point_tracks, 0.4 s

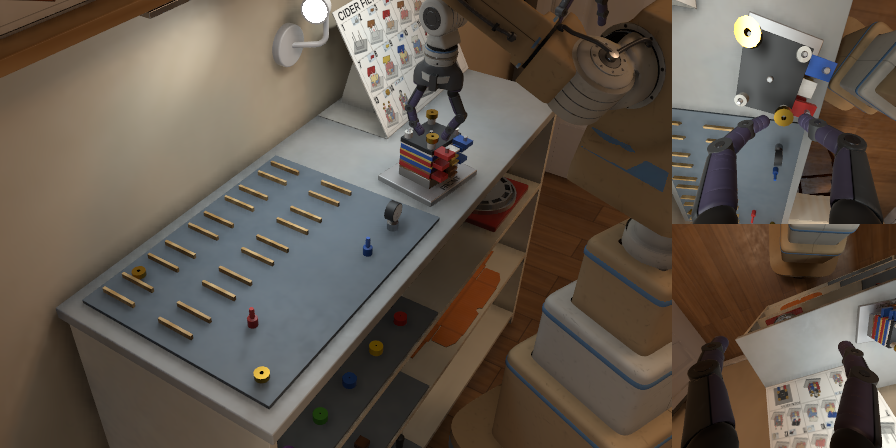R 492 -401 1483, 0 79 62, -84 34 -42, 126, tips 0 -74 146, 0 74 147. L 188 -180 1403, 0 78 62, 92 25 -32, 33, tips 0 25 146, 0 -25 147. Base. Camera 871, 0 -78 -62
0: (588.8, -32.6, 1.409)
1: (600.9, 18.6, 1.514)
2: (550.8, 34.6, 1.452)
3: (0.000, -0.074, 0.146)
4: (0.000, 0.074, 0.147)
10: (437.7, 73.0, 1.329)
11: (445.4, 132.6, 1.395)
12: (419.1, 126.8, 1.412)
13: (0.000, 0.025, 0.146)
14: (0.000, -0.025, 0.147)
base: (0.000, 0.000, 0.000)

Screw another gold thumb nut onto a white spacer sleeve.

0: (589.0, -32.6, 1.409)
1: (601.0, 18.5, 1.514)
2: (550.9, 34.6, 1.452)
10: (430.8, 73.2, 1.303)
11: (439.4, 129.7, 1.381)
12: (411.7, 132.1, 1.374)
13: (0.000, 0.026, 0.146)
